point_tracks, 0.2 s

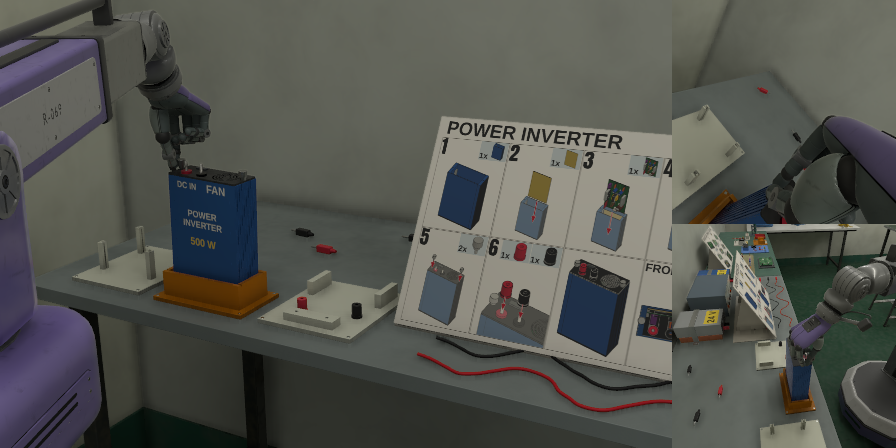R -248 -98 1433, 3 95 30, 27 -29 92, 0, tips 18 42 121, 17 54 120, 7 35 81, -8 31 75, -18 31 66. Base. Camera 535, -2 -96 -29
0: (168.6, 82.4, 1.397)
1: (172.3, 161.1, 1.424)
2: (177.8, 158.2, 1.442)
3: (0.018, 0.042, 0.121)
4: (0.017, 0.054, 0.120)
5: (0.007, 0.035, 0.081)
6: (-0.008, 0.031, 0.075)
7: (-0.018, 0.031, 0.066)
base: (0.000, 0.000, 0.000)

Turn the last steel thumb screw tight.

0: (169.5, 82.8, 1.397)
1: (173.1, 161.5, 1.423)
2: (178.7, 158.6, 1.442)
3: (0.017, 0.034, 0.122)
4: (0.015, 0.064, 0.122)
7: (-0.018, 0.032, 0.066)
